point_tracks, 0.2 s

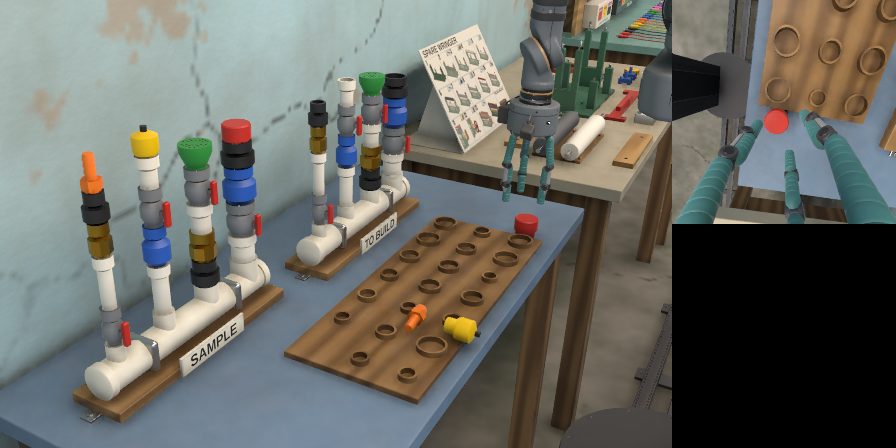R 397 -66 1632, -3 92 40, -92 13 -37, 67. Base. Camera 1504, 0 -90 -43
0: (529.0, 137.9, 1.584)
1: (538.6, 189.7, 1.648)
2: (504.6, 194.4, 1.616)
base: (0.000, 0.000, 0.000)

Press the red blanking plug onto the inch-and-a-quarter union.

0: (535.2, 146.5, 1.591)
1: (544.3, 197.9, 1.654)
2: (509.6, 202.0, 1.625)
